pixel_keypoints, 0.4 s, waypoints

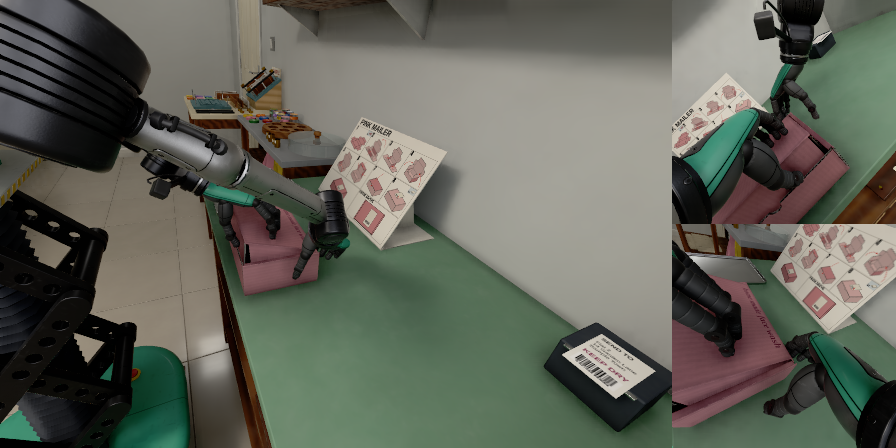R -59 78 661, -40 73 56, 39 -42 82, 82, tips 15 -2 124, 22 94 126, 4 96 125, -13 96 122, -27 97 106. L -168 25 644, 21 84 50, -97 24 0, 62, tips 17 -5 124, 21 -82 126, 4 -82 125, -12 -74 122, -27 -76 109. Base. Camera 457, 9 -87 -49

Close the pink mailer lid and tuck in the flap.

R493492500461571504481537496t500500500i500498501m500500500r500500500l500500500 L398446503387526494424524507t498496500i500498500m500498500r500489500l500491500 B500500500
